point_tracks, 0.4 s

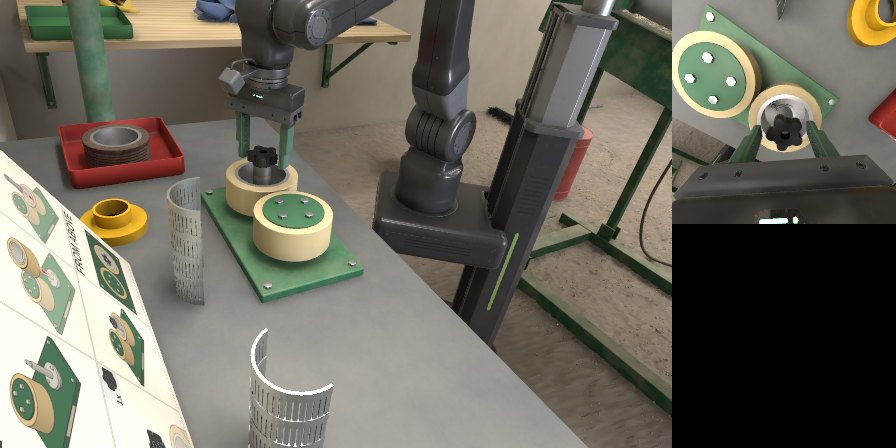R -119 -113 819, -11 83 55, -92 -30 26, 63. Camera 494, 11 -82 -56
0: (265.5, 82.2, 0.752)
1: (285.3, 160.7, 0.808)
2: (240.8, 147.3, 0.829)

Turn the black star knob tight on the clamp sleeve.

0: (265.9, 82.1, 0.753)
1: (288.6, 155.5, 0.825)
2: (237.7, 151.9, 0.815)
